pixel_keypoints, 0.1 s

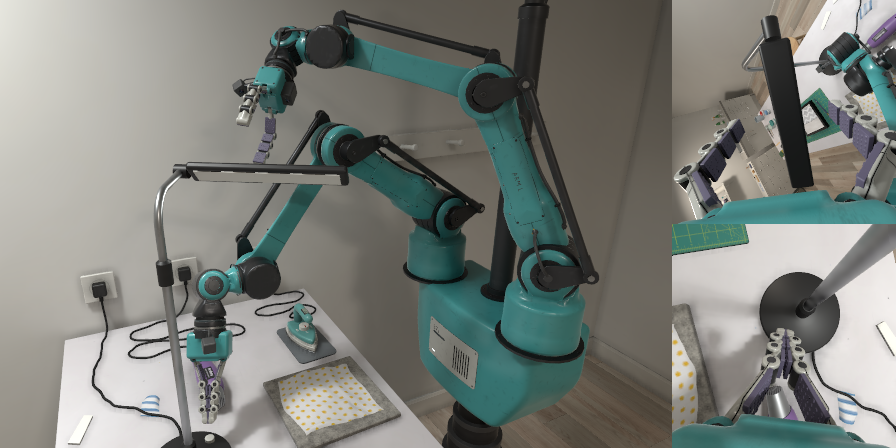R -254 380 979, 2 99 -11, -100 2 -1, 0. L -162 -150 929, -25 88 -41, 8 44 90, 116. Camera 1523, 0 -94 -34

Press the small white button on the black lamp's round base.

R373694497377785496367787496 L432312504421413503403350504
